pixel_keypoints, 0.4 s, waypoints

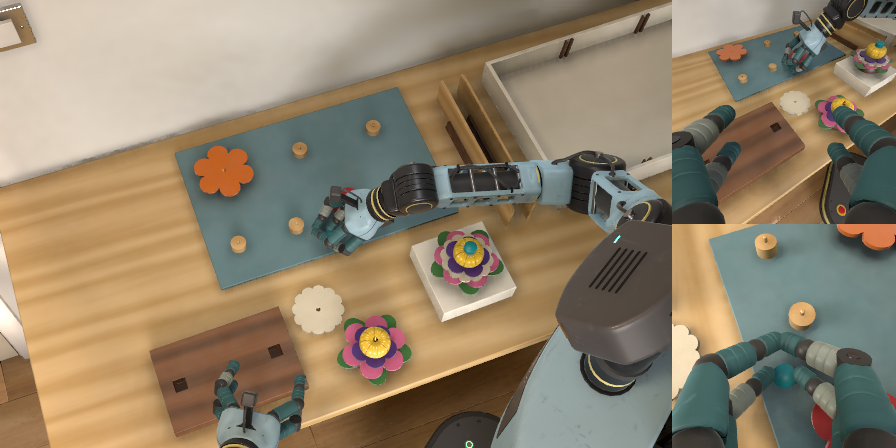R -21 13 1615, -69 32 65, 3 -89 46, 0, tips 19 -7 127, 19 3 125, -19 16 130, -19 -15 130. L -102 232 1303, 17 -52 84, 98 19 -7, 81, tips 19 49 131, 19 -49 131, -19 -49 131, -19 49 131. Base. Camera 1476, 3 -46 -89

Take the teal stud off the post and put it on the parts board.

R531470503484520499483505499t500513493i500480486m500465478r500534479 L408828500464750500394726500t500499500i500500500m500500501r500498501 B500500500
